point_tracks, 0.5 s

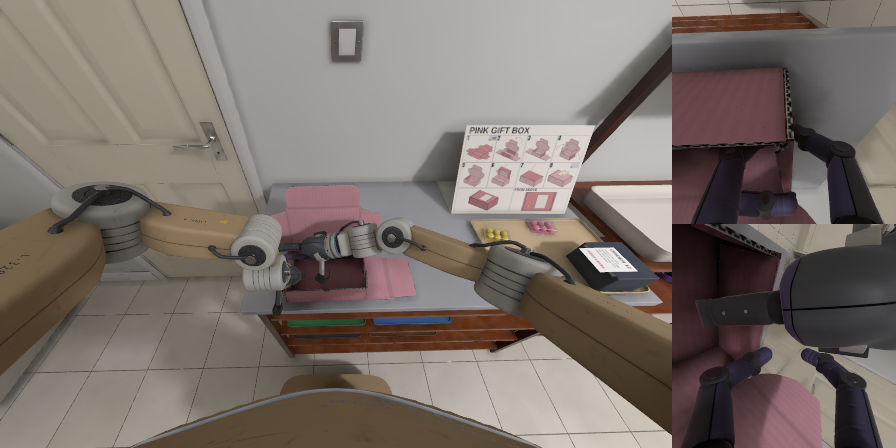R -142 82 597, -87 20 45, -49 -34 -80, 33, tips 0 -22 144, 0 28 147. L -132 152 640, -1 26 96, -100 3 -2, 4, tips 0 12 146, 0 -9 145. Base. Head 0 49. Camera 605, 0 -66 -75
0: (319.6, 246.9, 0.543)
1: (288.2, 255.9, 0.618)
2: (274.7, 251.2, 0.575)
3: (0.000, -0.022, 0.144)
4: (0.000, 0.028, 0.147)
10: (279.5, 274.4, 0.524)
11: (284.7, 276.3, 0.640)
12: (293.3, 276.0, 0.640)
13: (0.000, 0.012, 0.146)
14: (0.000, -0.009, 0.145)
base: (0.000, 0.000, 0.000)
head: (0.002, 0.850)

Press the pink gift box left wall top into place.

0: (319.8, 249.1, 0.548)
1: (290.5, 258.6, 0.629)
2: (273.4, 252.8, 0.576)
3: (0.000, -0.036, 0.147)
10: (279.5, 274.0, 0.524)
11: (285.5, 275.9, 0.639)
12: (292.5, 275.7, 0.640)
13: (0.000, -0.009, 0.134)
14: (0.000, 0.018, 0.130)
